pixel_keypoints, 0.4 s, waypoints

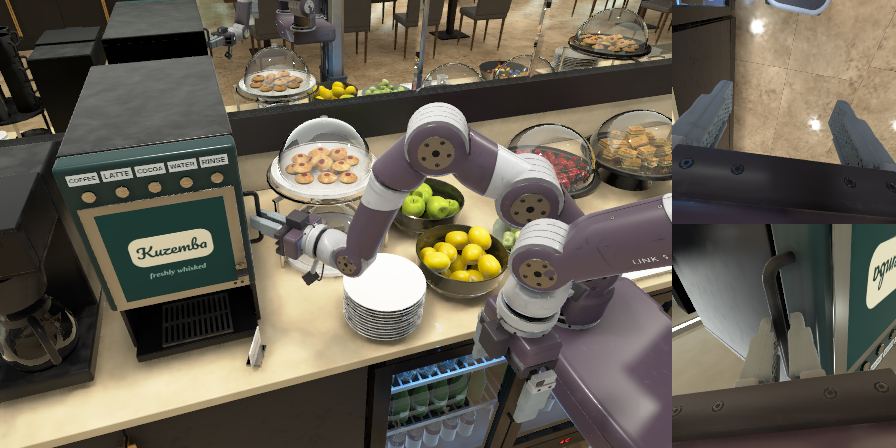R -155 -9 954, -86 -30 42, -52 52 -68, 15. L 231 214 643, 1 80 60, 29 57 -77, 94. Camera 1817, -1 -80 -60

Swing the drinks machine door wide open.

R471518501426488496420495507 L686641500691784500643682500
